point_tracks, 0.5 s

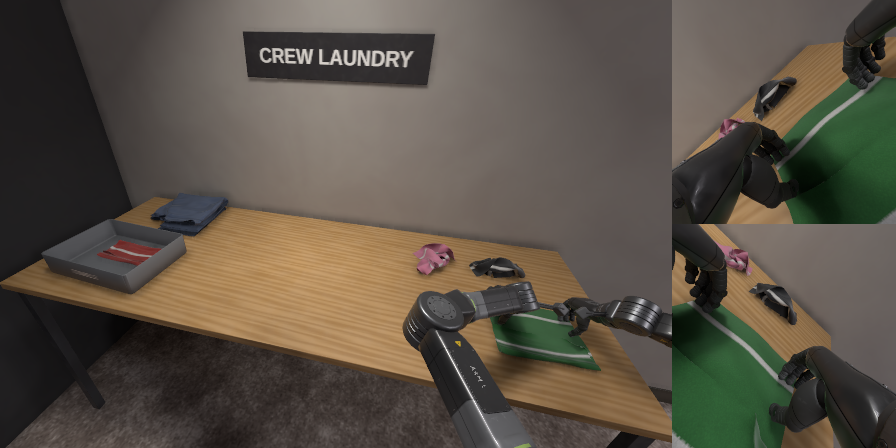R 696 304 920, -1 79 61, 7 -61 79, 36, tips 15 22 124, 21 72 125, 4 72 125, -13 73 122, -28 75 109. L 512 281 954, 2 79 61, -34 58 -74, 36, tips 15 -21 124, 21 -72 125, 4 -72 125, -12 -73 122, -28 -75 109. Base. Camera 733, 2 -87 -50
0: (587.1, 298.8, 0.847)
1: (571.6, 332.6, 0.898)
2: (561.8, 316.4, 0.942)
3: (0.015, 0.022, 0.124)
4: (0.021, 0.072, 0.125)
5: (0.004, 0.072, 0.125)
6: (-0.013, 0.073, 0.122)
7: (-0.028, 0.075, 0.109)
10: (512.1, 287.5, 0.881)
11: (500.0, 320.4, 0.933)
12: (499.0, 306.2, 0.974)
13: (0.015, -0.021, 0.124)
14: (0.021, -0.072, 0.125)
15: (0.004, -0.072, 0.125)
16: (-0.012, -0.073, 0.122)
17: (-0.028, -0.075, 0.109)
base: (0.000, 0.000, 0.000)

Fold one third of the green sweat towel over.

0: (585.4, 284.9, 0.860)
1: (571.5, 320.4, 0.906)
2: (561.2, 305.1, 0.952)
3: (0.015, 0.021, 0.124)
4: (0.021, 0.073, 0.125)
5: (0.004, 0.073, 0.125)
10: (512.2, 274.8, 0.893)
11: (500.5, 309.1, 0.940)
12: (499.2, 295.5, 0.984)
14: (0.021, -0.073, 0.125)
15: (0.004, -0.073, 0.125)
